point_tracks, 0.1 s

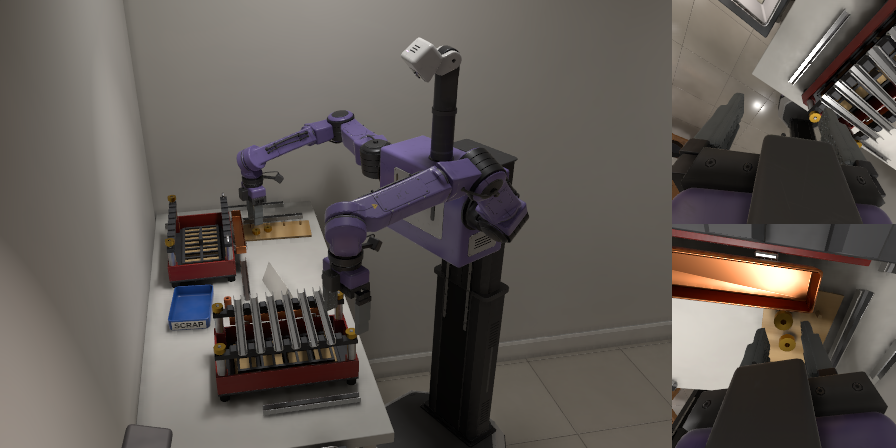R -266 -19 2268, 1 89 46, -48 -40 78, 41. L 20 186 1404, 1 89 46, -59 -37 72, 94. Base. Camera 1975, -1 -89 -46
0: (252.2, 184.0, 2.212)
1: (258.0, 220.9, 2.244)
2: (250.9, 213.6, 2.291)
10: (344.8, 263.6, 1.348)
11: (328.6, 301.5, 1.445)
12: (362.3, 327.3, 1.363)
base: (0.000, 0.000, 0.000)

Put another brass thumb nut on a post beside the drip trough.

0: (252.1, 186.0, 2.215)
1: (258.1, 222.7, 2.247)
2: (250.8, 215.4, 2.294)
10: (344.6, 263.6, 1.349)
11: (328.5, 301.5, 1.445)
12: (362.2, 327.3, 1.363)
